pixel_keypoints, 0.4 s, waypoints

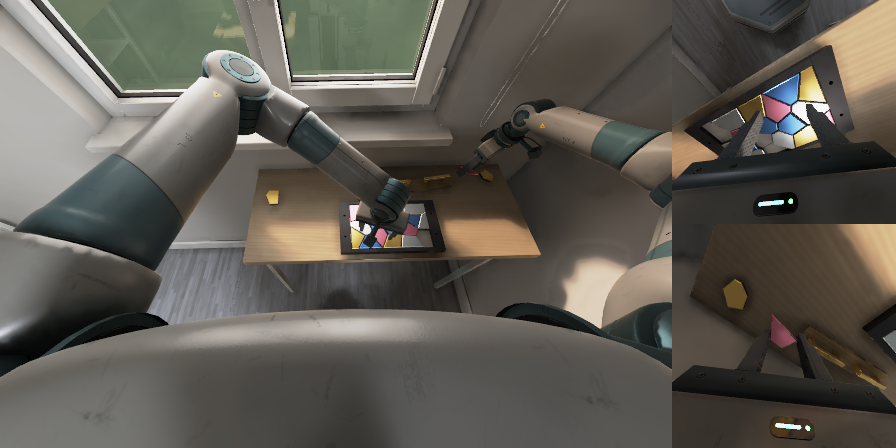R 482 -201 824, -10 30 95, -84 49 -25, 50. L 129 24 717, 7 29 95, -94 -29 16, 81. Base. Camera 699, 0 -47 -88

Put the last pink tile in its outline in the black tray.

R643390466616416469616435456 L508464538491495510520486544 B500500500
